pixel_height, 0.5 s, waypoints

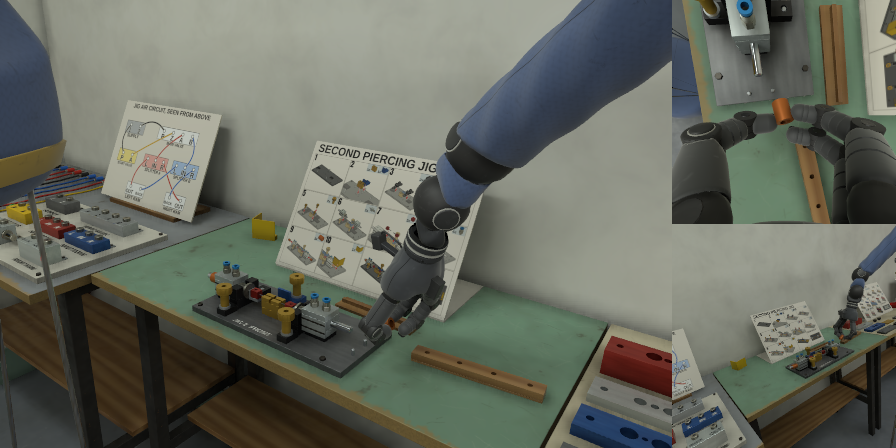R 100 468 794, -18 93 32, 73 -9 68, 12, tips 0 -19 159, 15 17 161, -15 14 159. Base. Camera 521, 1 34 94, 100 -2 0

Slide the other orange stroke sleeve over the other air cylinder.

R364338041506517507488t500502499i500496498m500500500 B500500500
